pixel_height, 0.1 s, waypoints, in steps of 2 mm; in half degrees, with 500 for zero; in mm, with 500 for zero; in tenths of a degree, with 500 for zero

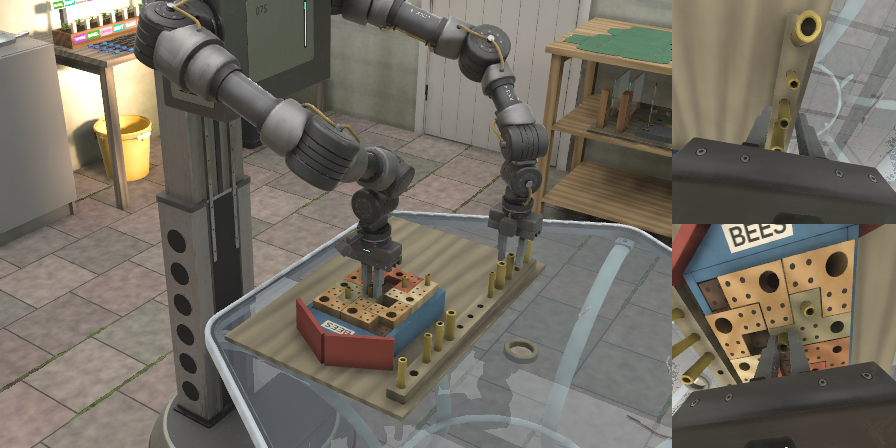R 84 948 1485, 0 100 0, -81 0 59, 15. L 407 964 1648, 0 100 0, 81 0 -59, 34. Base. Camera 1772, 0 47 88, 100 -1 0

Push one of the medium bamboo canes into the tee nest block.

R371289412500499500508 L510257404500501499466 B500500500
